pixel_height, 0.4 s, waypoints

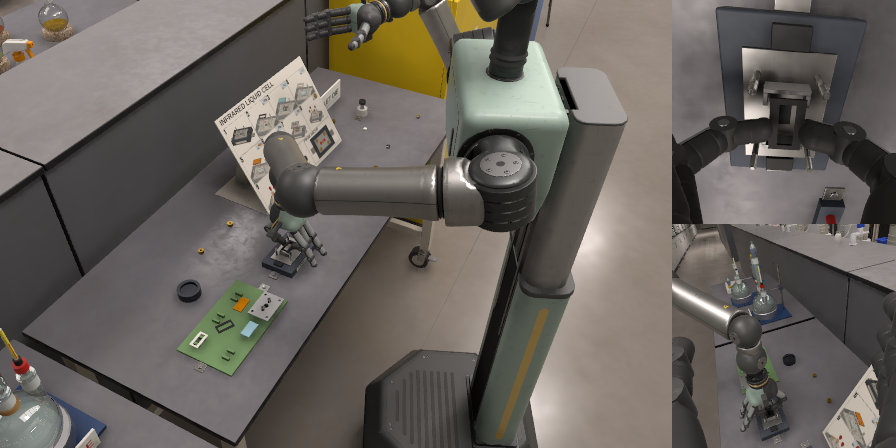R -9 651 1376, -72 7 -69, -69 5 72, 126, tips 0 -75 145, 23 74 147, 0 74 147, -23 74 147. L -117 1108 1126, -1 100 0, -89 -1 46, 16, tips 0 19 129, 23 -85 142, 0 -15 130, -23 -88 141. Base. Camera 1146, 0 67 74, 100 0 0

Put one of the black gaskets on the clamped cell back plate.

R330035495500500500500 L288248030499500499485t500498498i500499500m500504498r500495497 B500500500
